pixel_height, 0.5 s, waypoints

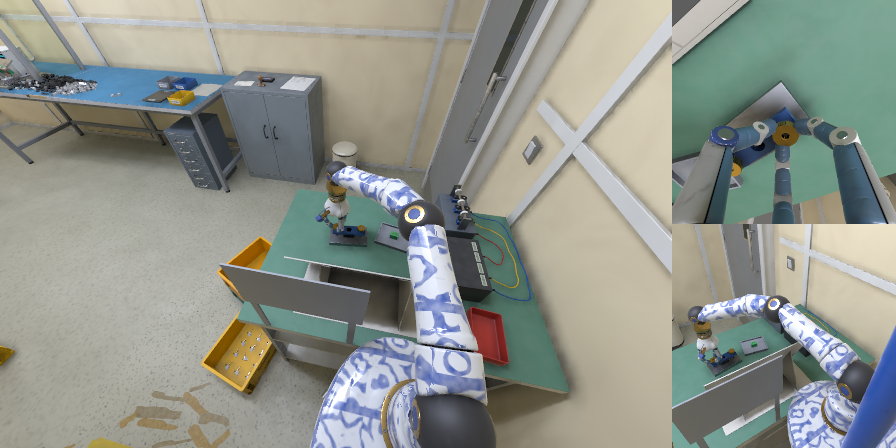R 4 696 602, 0 100 0, -31 0 95, 23, tips 0 -18 146, 17 12 147, -18 8 147. Base. Head 11 49. Camera 767, 0 75 66, 100 0 0

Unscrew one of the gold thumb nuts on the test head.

R335225071500370500485t500511495i484488491m521495490 B500500500
